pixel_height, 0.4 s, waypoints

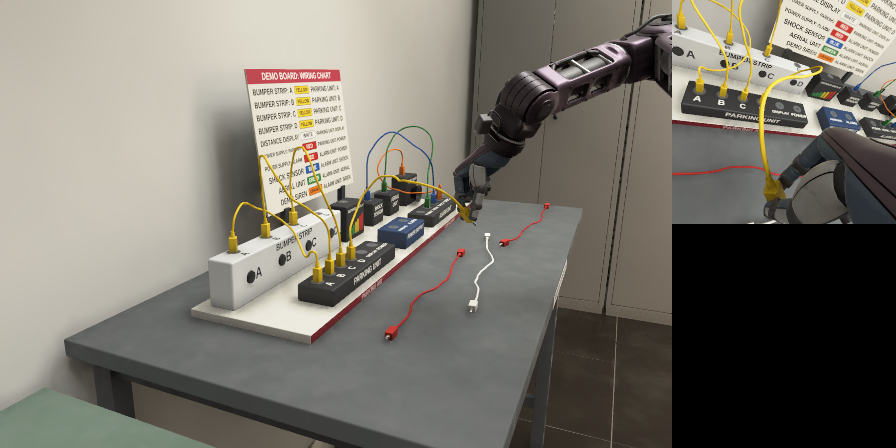R 215 223 898, -8 97 -22, -47 16 87, 2, tips 12 29 105, 13 49 107, 6 38 53, -9 36 47, -18 34 43. Base. Camera 396, 0 26 97, 100 1 0

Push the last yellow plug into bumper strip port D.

R467212172499500500498t502517494i503482493m500499501r500500500l500500500 B484443500
